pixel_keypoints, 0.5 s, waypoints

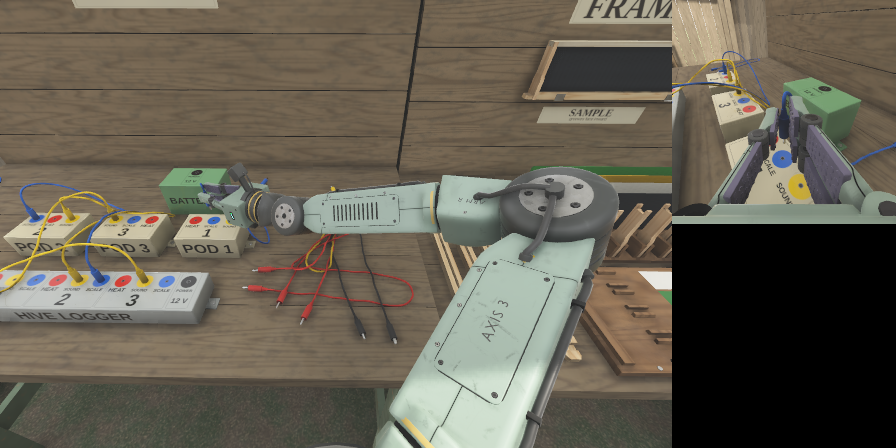R -275 -62 641, -84 -20 50, 52 -55 65, 11. Base. Head 0 40. Camera 501, 0 -77 -64

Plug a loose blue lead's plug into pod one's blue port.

R413473505371463510378457500
